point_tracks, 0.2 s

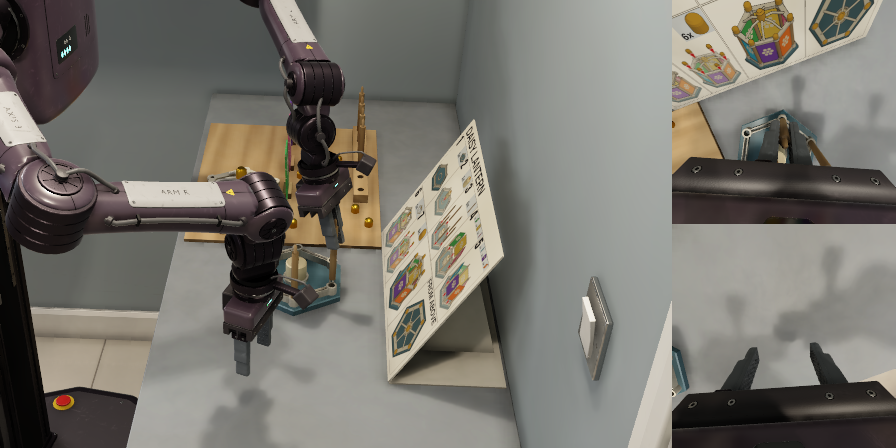R -125 196 1524, -5 82 57, -37 51 -77, 64. L -2 26 1718, 19 87 46, -44 49 -75, 11. Base. Camera 1123, 4 -82 -57
0: (253.0, 289.7, 1.456)
1: (264.4, 334.8, 1.557)
2: (240.7, 368.4, 1.492)
10: (320.5, 176.4, 1.663)
11: (330.0, 242.9, 1.707)
12: (338.0, 233.9, 1.730)
base: (0.000, 0.000, 0.000)

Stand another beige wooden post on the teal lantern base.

0: (253.2, 289.4, 1.457)
1: (264.4, 334.7, 1.557)
2: (240.8, 368.2, 1.492)
10: (320.0, 178.2, 1.665)
11: (331.0, 243.0, 1.713)
12: (336.2, 237.1, 1.728)
